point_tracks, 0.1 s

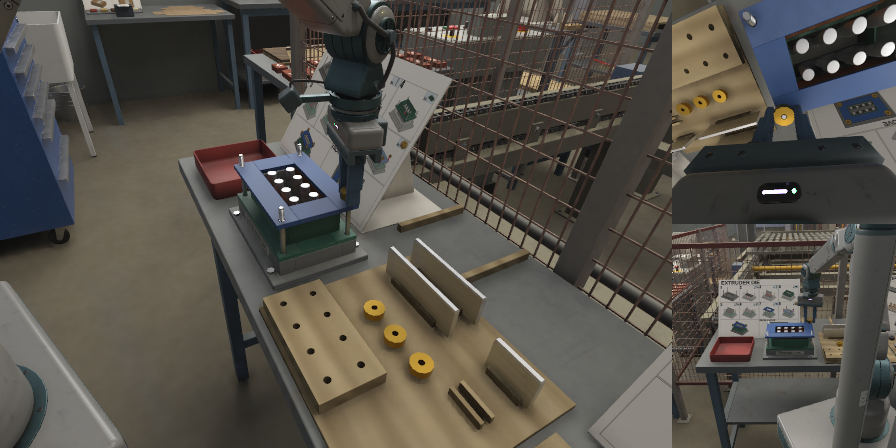R 20 -49 610, -4 82 57, -27 -56 78, 27. Base. Camera 427, 3 -82 -57
0: (353.1, 114.1, 0.541)
1: (352.9, 198.6, 0.591)
2: (343.9, 183.4, 0.628)
base: (0.000, 0.000, 0.000)

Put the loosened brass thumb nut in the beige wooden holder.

0: (353.6, 111.1, 0.540)
1: (358.2, 193.0, 0.598)
2: (339.8, 183.8, 0.619)
